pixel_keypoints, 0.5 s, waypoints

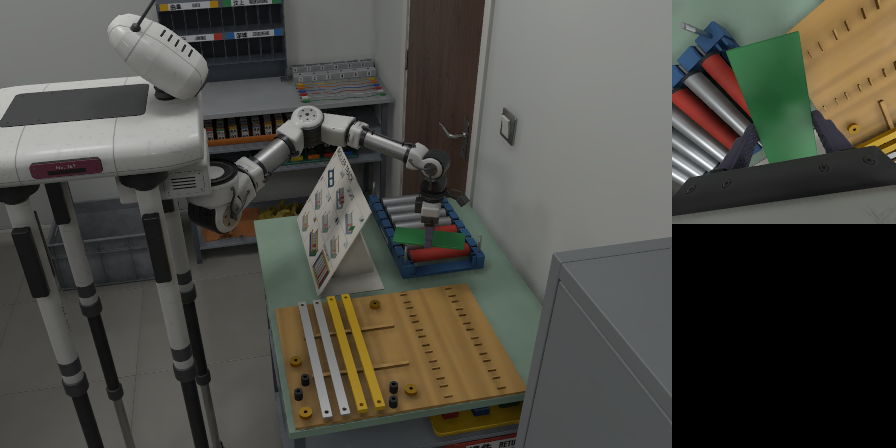R 261 32 1820, 1 85 53, -21 52 -83, 74. Base. Camera 1169, -2 -84 -54

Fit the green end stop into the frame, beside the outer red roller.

R604458550597500546605524552 B500500500
